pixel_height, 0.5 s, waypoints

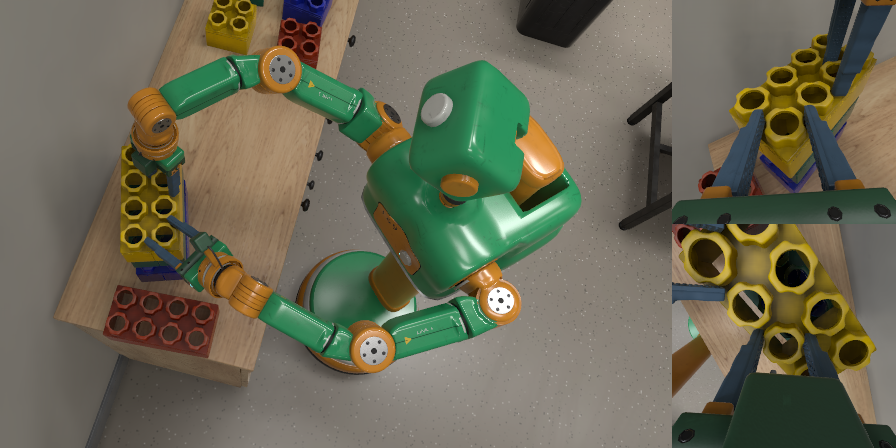R -162 1025 419, -5 100 -5, -78 -1 62, 42. L -152 1021 321, -68 47 56, 64 -1 77, 42. Camera 1285, 14 94 32, 99 -14 0

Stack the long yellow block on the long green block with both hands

R159182252499501500490 L158232254500498500490
